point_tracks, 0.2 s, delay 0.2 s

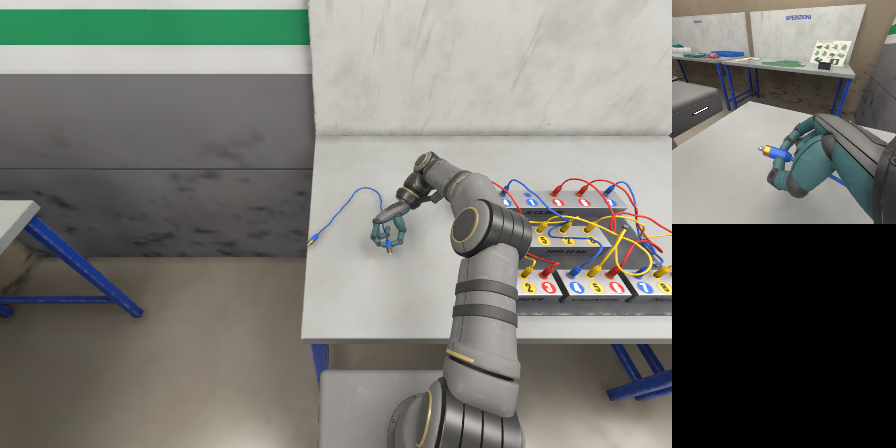R 124 58 740, 2 99 13, -100 2 -2, 3, tips 15 26 90, 16 47 92, 6 37 54. Base. Head 0 50. Camera 652, 0 -64 -77
0: (386.4, 197.1, 0.725)
1: (390.9, 246.7, 0.740)
2: (381.3, 246.9, 0.740)
3: (0.015, 0.026, 0.090)
4: (0.016, 0.047, 0.092)
5: (0.006, 0.037, 0.054)
base: (0.000, 0.000, 0.000)
head: (0.001, 0.873)

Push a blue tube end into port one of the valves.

0: (390.4, 187.2, 0.694)
1: (389.8, 236.7, 0.733)
2: (381.5, 236.2, 0.734)
3: (0.016, 0.033, 0.088)
4: (0.017, 0.041, 0.089)
5: (0.006, 0.038, 0.053)
